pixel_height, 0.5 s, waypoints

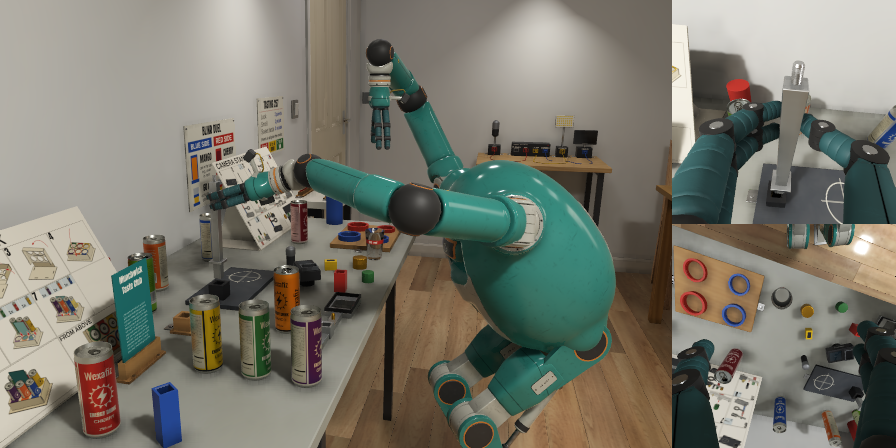R 117 179 1596, 0 100 0, 10 0 -99, 126, tips 0 -75 146, 12 74 147, -12 74 147. L -272 274 1268, -93 32 21, 21 -2 98, 11, tips 0 20 144, 12 -8 146, -12 -8 146. Base. Camera 523, 0 25 97, 100 0 0

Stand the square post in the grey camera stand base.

R377140344 L214206233500499500489t500463478i500529482m500530483 B500500500
